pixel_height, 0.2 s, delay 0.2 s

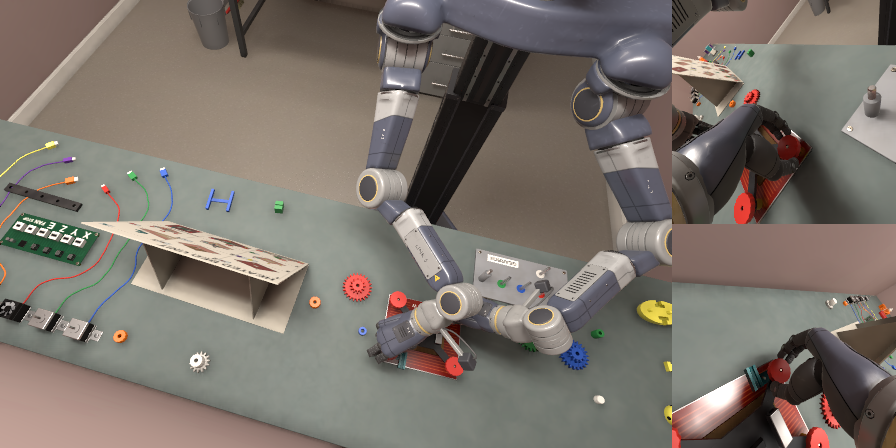R 157 874 135, 0 100 -1, -93 0 -37, 37, tips 14 20 124, 24 72 125, 6 73 125, -10 43 56, -22 42 51. L 331 874 223, -1 100 0, 79 1 -61, 37, tips 16 -19 124, 24 -71 125, 6 -72 125, -10 -43 56, -22 -41 51. Base. Camera 921, 3 88 47, 100 -3 0

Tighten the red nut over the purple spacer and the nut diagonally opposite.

R391348055500500500514t499493500i501509500m500509500r500499504l500499503 L459311054500500500515t500508500i500490500m500491500r500501504l500500502 B500500500
